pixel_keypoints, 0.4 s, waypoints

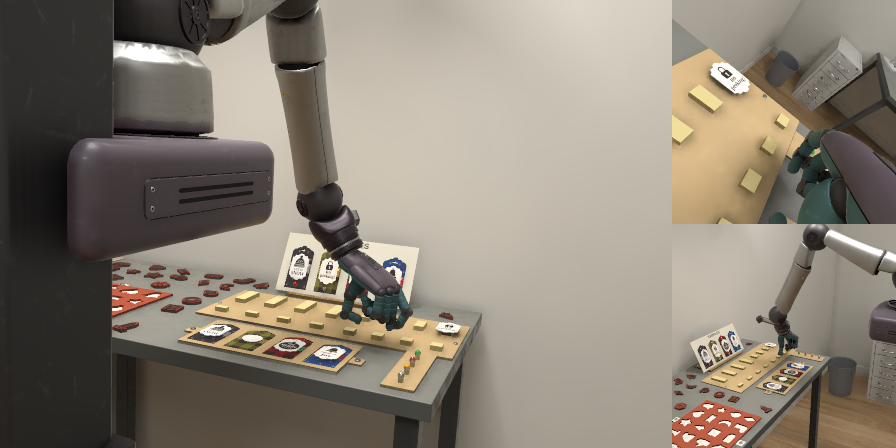R 62 178 1032, -11 98 16, 93 15 -33, 26, tips 16 18 106, 16 76 108, 6 44 74, -10 40 66, -21 39 59. Base. Camera 348, 6 -99 -15

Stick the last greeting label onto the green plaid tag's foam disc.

R597551560577645558605652557t500500500i500501501m500500499r500500499l500500500 B500500500
